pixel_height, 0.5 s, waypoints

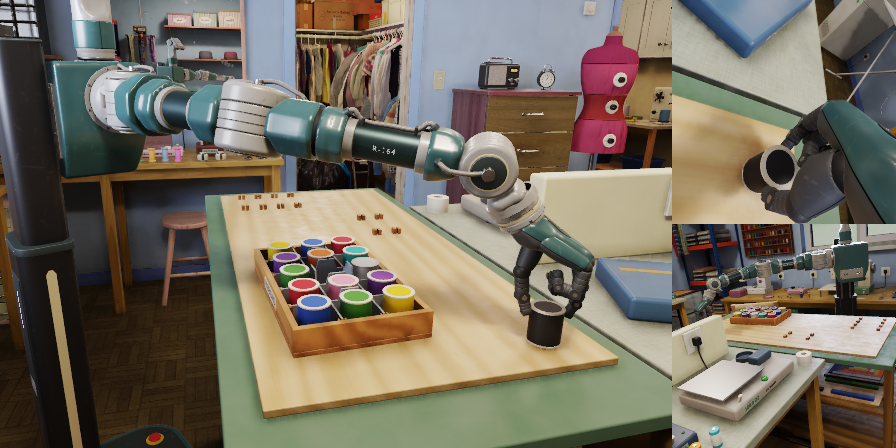R 293 304 632, -1 100 0, 100 1 -9, 25, tips 15 19 124, 15 74 125, 7 44 70, -10 41 62, -21 40 56. Base. Camera 369, 0 29 96, 100 -1 0

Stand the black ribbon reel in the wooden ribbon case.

R526250140500478500485t501521496i502481496m500500494r500500495l500501496 B500500500
